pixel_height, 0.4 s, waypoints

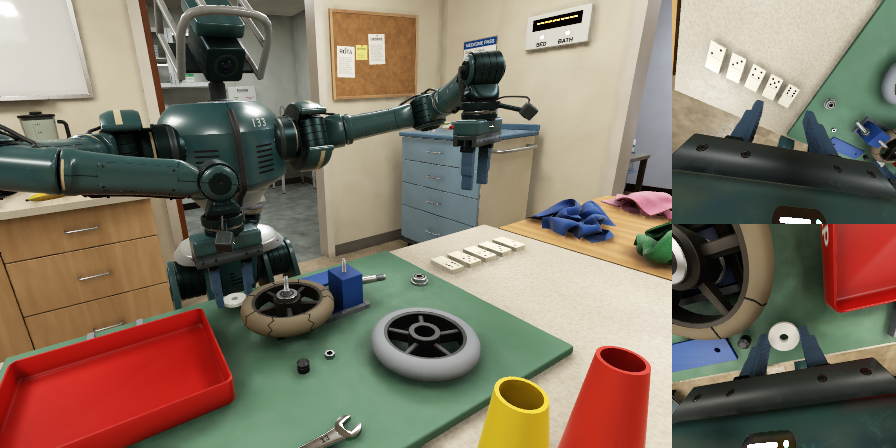R -197 320 588, 0 100 0, -87 0 -49, 41. L 273 165 737, 0 100 0, -70 0 -71, 56. Base. Camera 360, -1 31 95, 100 5 0

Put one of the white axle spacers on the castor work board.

R234301026500500500515 L474180195 B500500500
